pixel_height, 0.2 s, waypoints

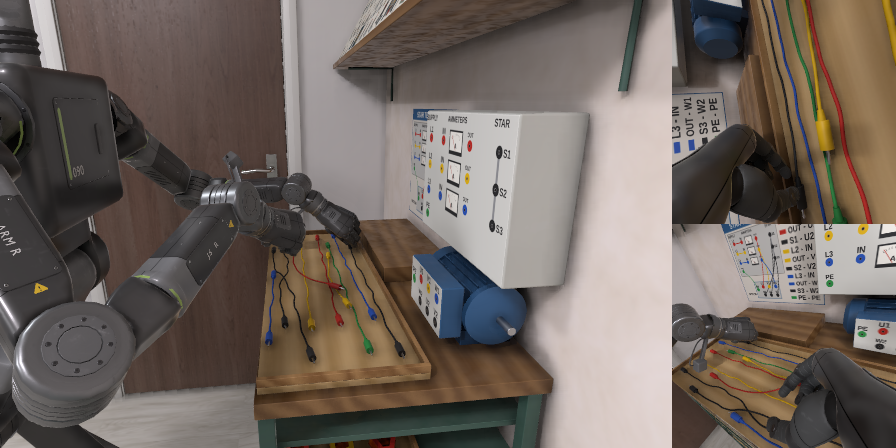R -122 265 804, -27 67 69, 93 0 36, 14, tips 15 27 125, 15 67 125, 6 44 74, -10 40 66, -21 39 60. L 36 382 1129, 40 73 56, -72 -13 69, 3, tips 15 -33 125, 16 -60 125, 6 -44 75, -10 -40 66, -22 -39 59. Base. Camera 418, 0 28 96, 100 1 0

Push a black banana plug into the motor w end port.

R277240153500500500499t500500500i500500500m500500500r500500500l501500499 L349245028500506501501t500500500i499499500m500500501r500499500l500500500 B500500500
